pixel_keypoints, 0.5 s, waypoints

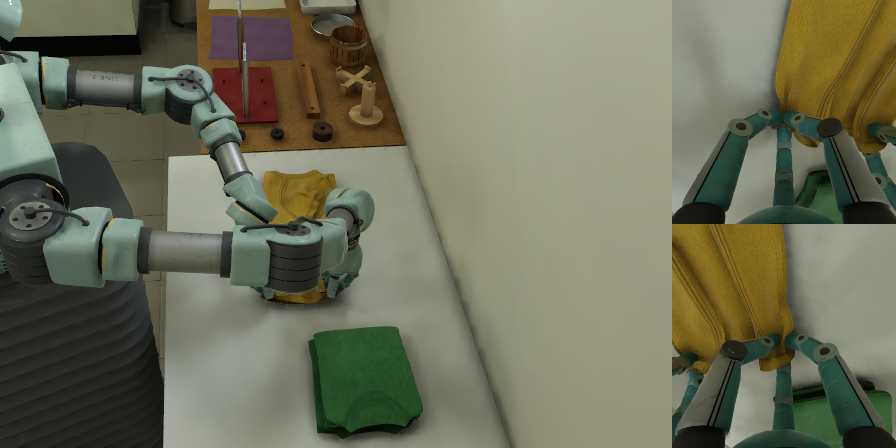R -5 132 1507, -13 67 73, 73 56 -39, 3, tips 0 -12 147, 7 5 148, -7 4 147. L -145 132 1495, 3 65 76, 68 -57 46, 2, tips 0 9 147, 8 -5 148, -8 -4 147. Base. Camera 1995, 6 -70 -71

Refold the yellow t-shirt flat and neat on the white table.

R509443513498510502510520497t500519490i476486482m522487484 L425443515439508503427520498t500482490i478513484m523513484 B500500500
